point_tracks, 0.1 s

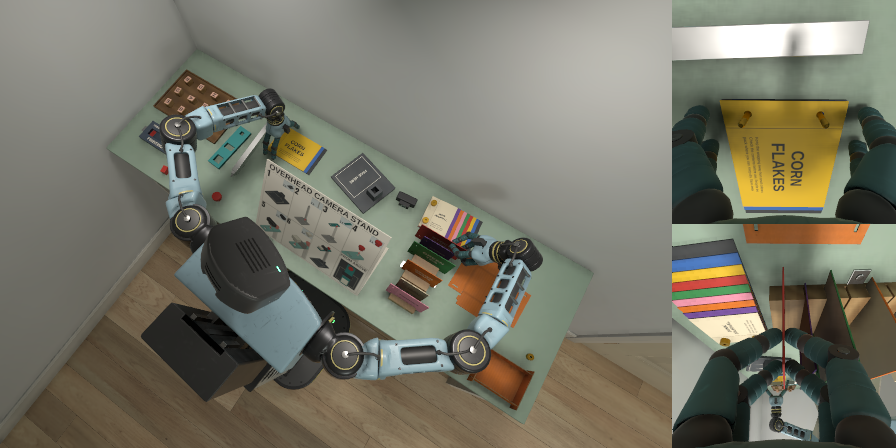R 375 73 1162, -48 -3 88, -55 79 -27, 0, tips 19 -8 131, 19 8 131, -19 8 132, -19 -8 132. L -199 -310 1395, 1 30 96, 55 -80 24, 112, tips 19 75 126, 19 -75 126, -19 -74 126, -19 75 126. Base. Camera 2009, -2 -30 -95
0: (490.5, 250.3, 1.057)
1: (459.0, 244.1, 1.164)
2: (456.0, 249.4, 1.159)
3: (0.019, -0.008, 0.131)
4: (0.019, 0.008, 0.131)
5: (-0.019, 0.008, 0.132)
6: (-0.019, -0.008, 0.132)
10: (275.5, 120.3, 1.280)
11: (291.1, 125.3, 1.411)
12: (270.0, 152.0, 1.379)
13: (0.019, 0.075, 0.126)
14: (0.019, -0.075, 0.126)
15: (-0.019, -0.074, 0.126)
16: (-0.019, 0.075, 0.126)
base: (0.000, 0.000, 0.000)

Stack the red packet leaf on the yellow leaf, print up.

0: (494.0, 246.9, 1.029)
1: (461.5, 240.8, 1.137)
2: (458.4, 246.2, 1.131)
3: (0.019, -0.006, 0.131)
4: (0.019, 0.007, 0.131)
5: (-0.019, 0.005, 0.130)
6: (-0.019, -0.005, 0.130)
10: (275.6, 116.3, 1.239)
11: (292.2, 121.0, 1.369)
12: (270.5, 148.7, 1.340)
13: (0.019, 0.075, 0.125)
14: (0.019, -0.077, 0.125)
15: (-0.019, -0.076, 0.125)
16: (-0.019, 0.078, 0.124)
